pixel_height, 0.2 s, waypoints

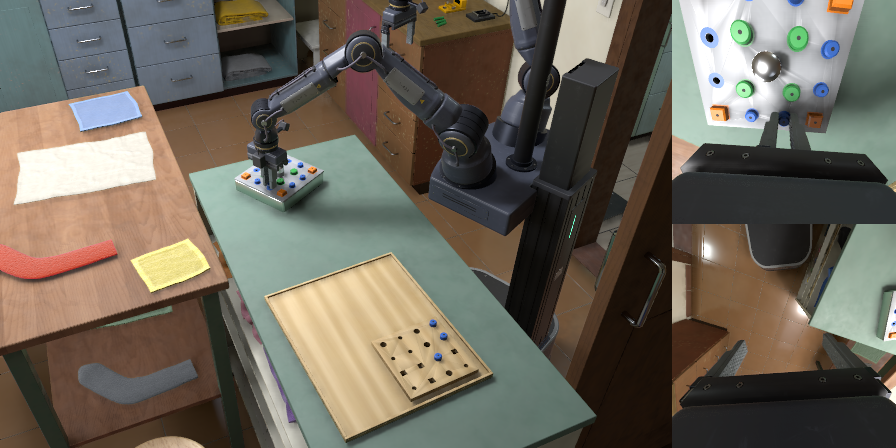R 186 849 1891, 0 100 0, -67 0 -74, 110. L -197 1094 1516, 0 100 0, 80 0 -60, 15. Base. Camera 1157, 0 64 77, 100 1 0

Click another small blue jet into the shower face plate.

R397045309 L269185051500500500485 B500500500
